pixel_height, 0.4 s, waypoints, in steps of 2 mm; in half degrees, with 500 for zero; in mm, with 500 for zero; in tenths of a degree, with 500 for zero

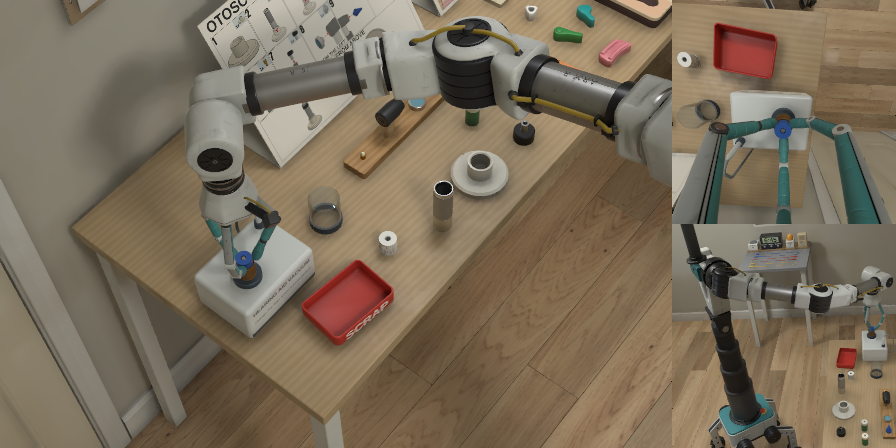R -226 1434 945, 1 100 0, -92 1 -39, 23, tips 0 -19 200, 14 8 200, -17 9 200. Base. Camera 2350, -5 82 57, 100 6 0

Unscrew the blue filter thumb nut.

R242258458500437501483t500512497i489494495m513493495 B500500500
